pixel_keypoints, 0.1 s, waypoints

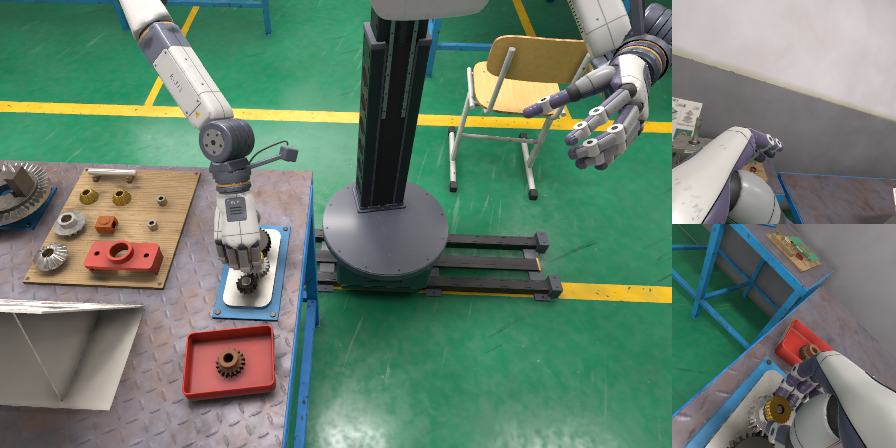R -155 59 866, 0 62 79, 14 78 -61, 23, tips 16 28 124, 21 68 125, 3 65 125, -12 61 121, -28 63 109. L 266 -121 563, -87 45 20, -6 -50 86, 96, tips 15 12 123, 21 -106 124, 4 -106 125, -13 -107 122, -28 -104 102. Base. Camera 1547, 0 -63 -78

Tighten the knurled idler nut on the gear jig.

R408484500419535495416554504t504526491i500484495m501491497r500500500l500500500 L812275499 B500500500
